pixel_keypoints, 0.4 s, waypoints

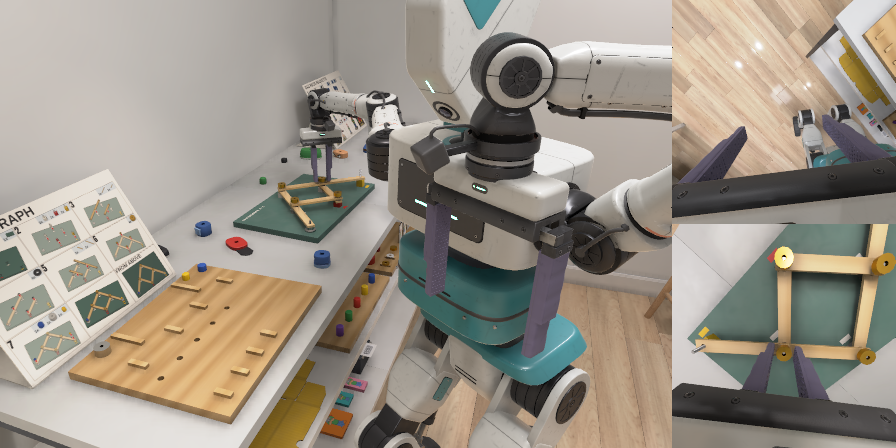R -46 -156 1716, 2 90 43, -97 12 -21, 33. L 160 96 573, 2 90 43, -57 -34 74, 128. Base. Camera 1442, -2 -90 -43

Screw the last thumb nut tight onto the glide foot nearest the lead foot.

R484377500488429498482429502 L654481500 B500500500
